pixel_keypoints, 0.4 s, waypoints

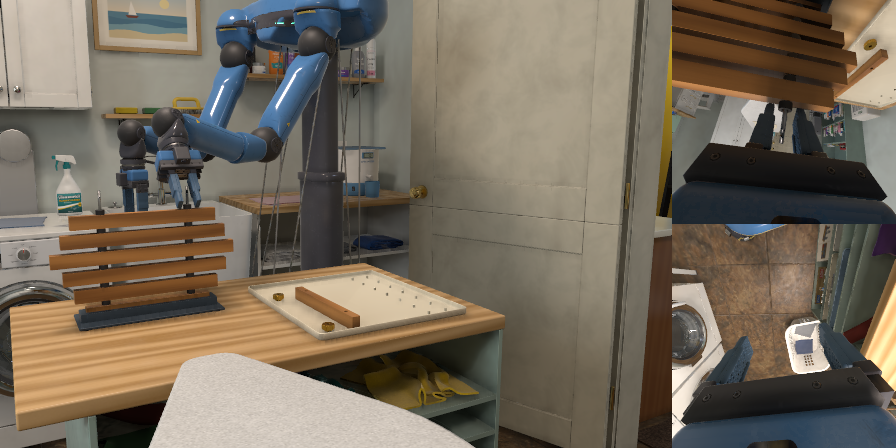R -570 -33 1739, 0 99 16, 62 12 -78, 94. L -321 -52 1327, 32 83 -46, 88 -8 48, 28. Base. Camera 1245, 0 -99 -16

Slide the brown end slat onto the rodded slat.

R298418500 L339392521359454521337455522 B500500500
